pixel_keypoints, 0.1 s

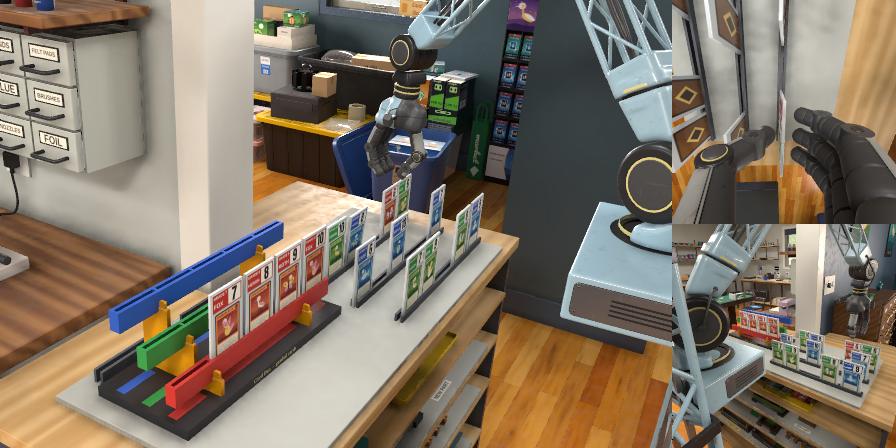R 139 -136 1690, -12 90 42, -86 -31 41, 22, tips 0 -24 176, 30 21 178, 0 22 178, -30 21 178. Base. Camera 743, 5 -91 -40

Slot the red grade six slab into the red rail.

R564353504564427504549420504t500500500i500500500m500500500r500500500 B500500500
